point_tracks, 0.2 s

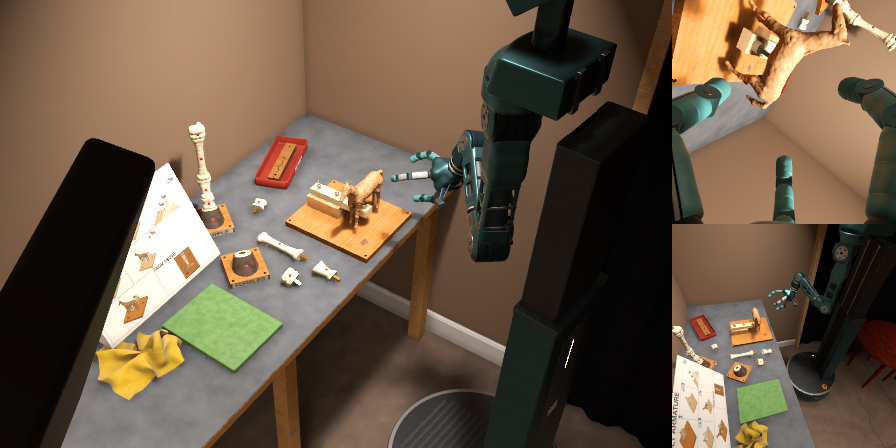R 200 -123 2028, -75 7 66, -40 -84 -36, 106, tips 0 -61 153, 53 31 153, -53 31 153. Base. Camera 2252, 0 -76 -65
0: (446.1, 172.6, 1.949)
1: (417.0, 197.6, 2.051)
2: (400.2, 157.4, 2.006)
3: (0.000, -0.061, 0.153)
4: (0.053, 0.031, 0.153)
5: (-0.053, 0.031, 0.153)
base: (0.000, 0.000, 0.000)

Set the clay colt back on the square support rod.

done
